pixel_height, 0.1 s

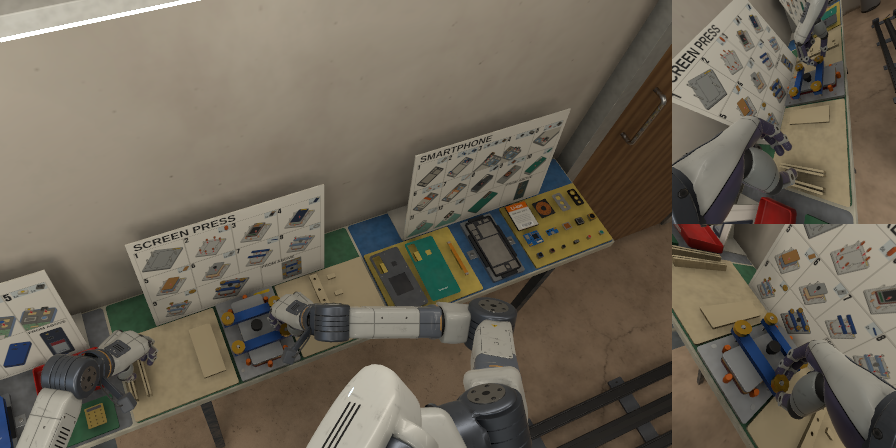R 2 1344 522, 0 100 0, -74 0 67, 18, tips 8 31 123, 24 64 125, 6 65 125, -10 42 56, -22 42 51. L -294 1286 407, 0 100 0, -52 0 -85, 26, tips 15 -26 124, 24 -68 125, 7 -67 125, -10 -41 66, -21 -39 59. Base. Camera 1404, 7 86 51, 100 -8 0

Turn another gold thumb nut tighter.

R286328062500510500484t517532485i497483494m499482492r500500500l500500500 L139366118500500500499t500500500i500500500m500500500r500500500l500500500 B500500500
